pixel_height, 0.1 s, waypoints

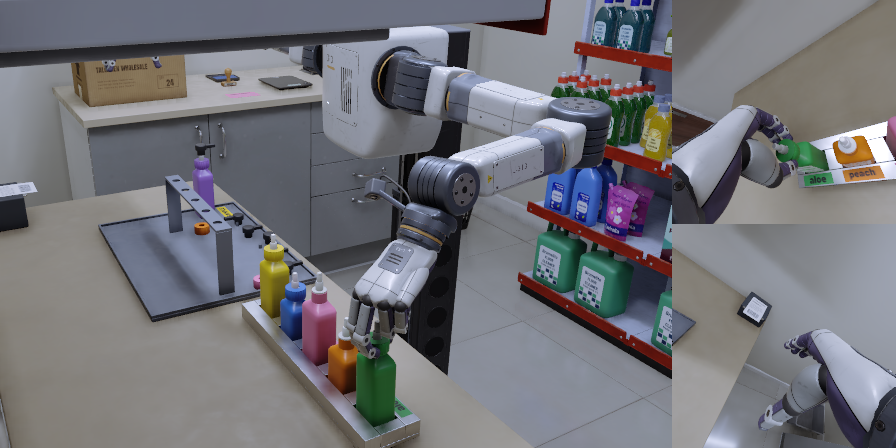R -498 315 1735, 0 100 0, -90 0 -43, 96, tips 15 -12 123, 21 106 124, 4 106 125, -13 107 122, -28 104 102. L 63 497 779, 1 100 0, 69 0 73, 23, tips 16 -28 124, 24 -67 126, 5 -65 125, -10 -42 56, -22 -42 51. Base. Camera 640, 1 39 92, 100 -1 0

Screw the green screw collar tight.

R133064325t500500500 L377340143500524501486t502470488i497518495m501514494r500500500l501501501 B500500500
